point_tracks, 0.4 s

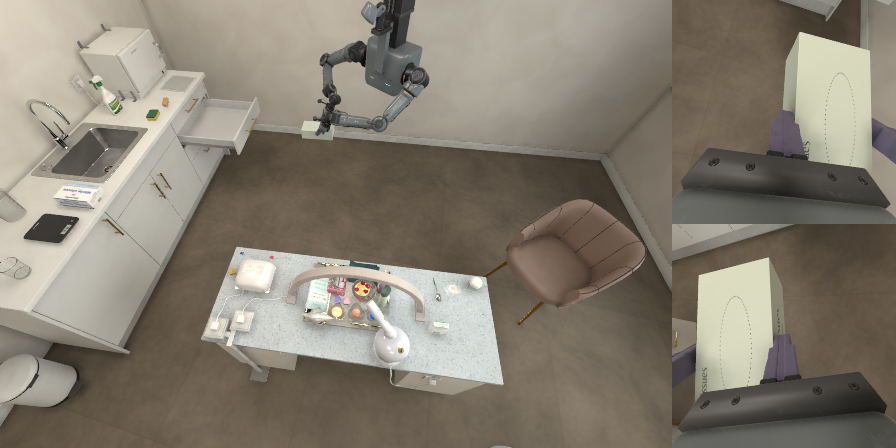R -122 -776 2278, -55 56 62, 3 -73 68, 0. L -138 -665 2199, -51 30 81, 21 -87 45, 0. Base. Camera 2246, 0 -58 -82
0: (327.5, 108.6, 2.203)
1: (319.0, 121.8, 2.271)
2: (319.1, 120.5, 2.284)
10: (324.1, 123.4, 2.101)
11: (316.6, 131.6, 2.203)
12: (316.0, 133.6, 2.194)
base: (0.000, 0.000, 0.000)

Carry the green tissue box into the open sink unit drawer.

0: (327.3, 108.6, 2.200)
1: (318.7, 121.8, 2.266)
2: (318.9, 120.5, 2.280)
10: (324.0, 122.8, 2.103)
11: (316.6, 130.9, 2.205)
12: (315.9, 132.9, 2.196)
base: (0.087, -0.098, -0.025)
